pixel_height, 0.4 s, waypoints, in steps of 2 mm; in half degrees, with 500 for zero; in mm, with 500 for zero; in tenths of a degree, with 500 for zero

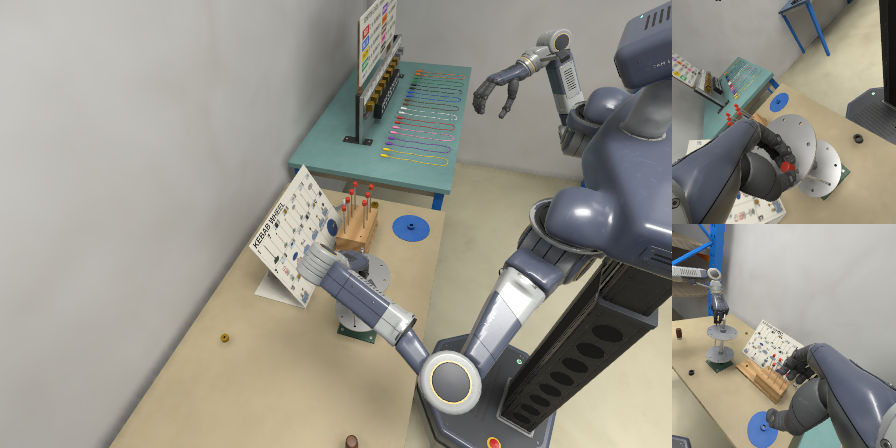R 437 520 970, -23 91 -35, -97 -26 -3, 50, tips 15 14 124, 21 80 125, 4 79 126, -12 80 122, -28 82 109. L 22 746 526, 0 100 2, -55 2 -84, 7, tips 15 -34 124, 24 -54 125, 6 -57 125, -10 -43 56, -22 -42 50. Base. Camera 1753, -3 71 71, 100 4 0

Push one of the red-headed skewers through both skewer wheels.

R491111616500500500499t500500500i500500501m500500500r500500500 L355287498500500501493t501487496i498506497m500506497r500500500l500500500 B500500500
